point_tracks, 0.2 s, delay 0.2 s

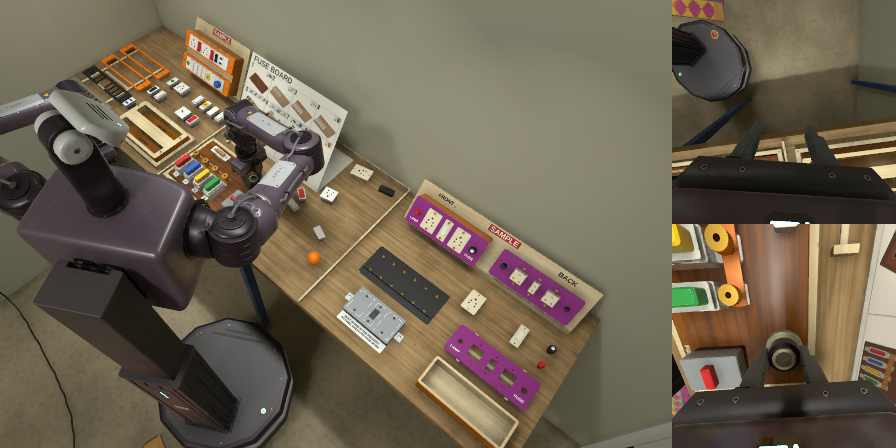R -273 -148 1531, 0 53 85, 64 -65 41, 42. L -691 -180 1457, 0 53 85, -56 -70 44, 58. Base. Camera 1270, 0 -53 -85
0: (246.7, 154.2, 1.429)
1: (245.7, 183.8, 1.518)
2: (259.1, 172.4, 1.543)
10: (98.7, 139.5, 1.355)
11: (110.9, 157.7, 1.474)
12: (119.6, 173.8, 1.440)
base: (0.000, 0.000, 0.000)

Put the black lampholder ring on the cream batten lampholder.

0: (247.6, 155.3, 1.432)
1: (246.1, 182.4, 1.526)
2: (260.3, 175.9, 1.541)
10: (98.9, 139.4, 1.355)
11: (111.0, 157.7, 1.474)
12: (119.7, 173.8, 1.439)
